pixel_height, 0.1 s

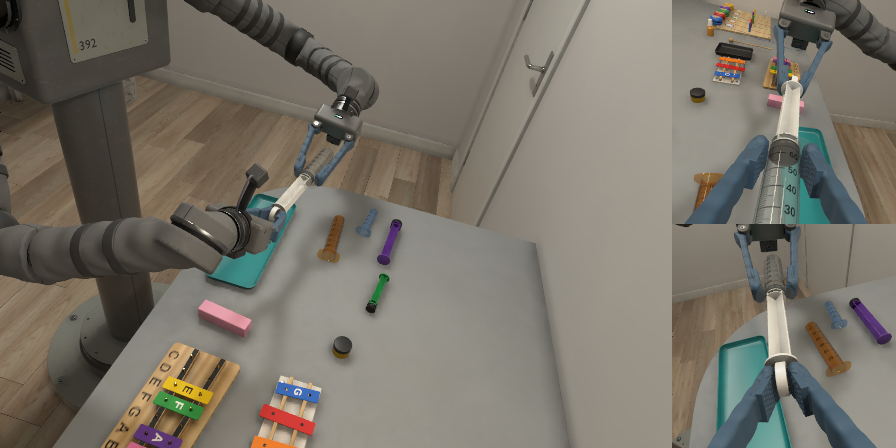R -25 536 633, 35 48 81, 92 -2 -39, 8. L 34 522 772, -35 42 -84, -93 -7 35, 30. Camera 688, 11 64 76, 99 -17 0

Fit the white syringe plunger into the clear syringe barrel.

R279211151503496498493 L306174165499501500470
